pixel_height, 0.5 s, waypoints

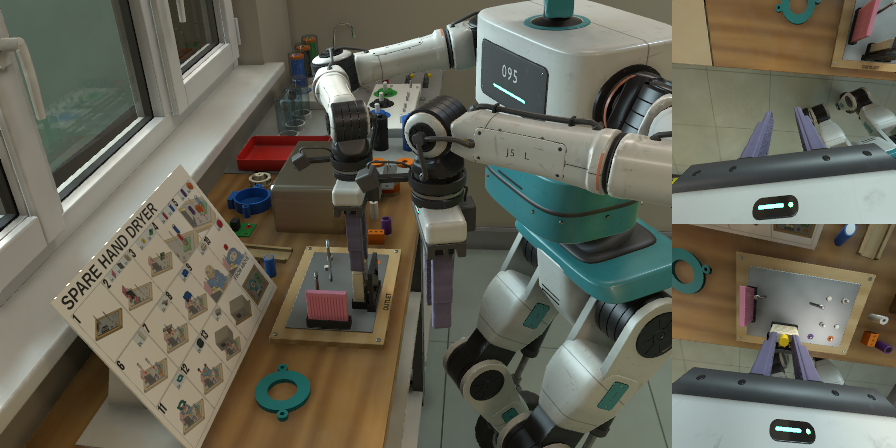R -10 660 1026, 0 100 -1, 19 1 98, 28. L 95 566 747, 0 100 0, -4 0 100, 40. Base. Camera 764, -4 50 87, 100 8 0

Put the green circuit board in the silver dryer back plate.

R355244130 L437306198 B500500500
